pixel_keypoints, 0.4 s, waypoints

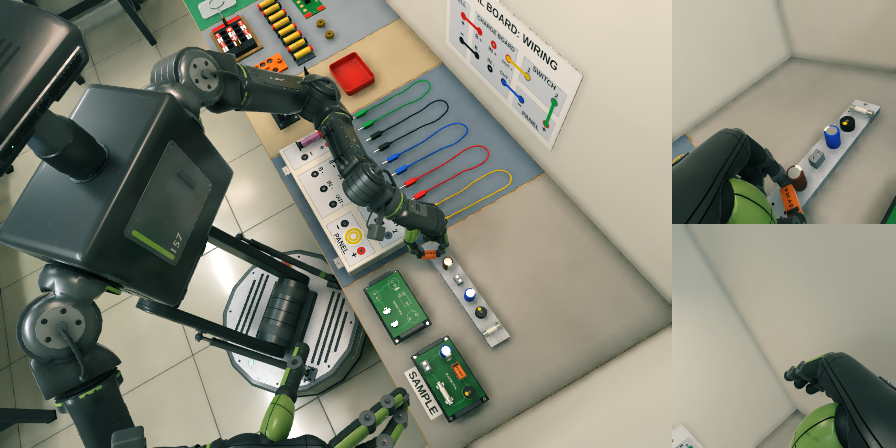R 11 158 454, 52 -61 59, 84 28 -46, 96, tips 15 -12 123, 21 106 124, 4 106 125, -13 107 122, -28 104 102. L 197 59 921, 23 68 70, -97 11 21, 14, tips 15 -26 124, 16 -64 126, 6 -45 63, -10 -41 57, -22 -41 51. Camera 1749, -20 -41 -89

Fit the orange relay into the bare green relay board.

R440877500 L583499480579558483588560483t502483495i502518494m500500500r500500500l501501500
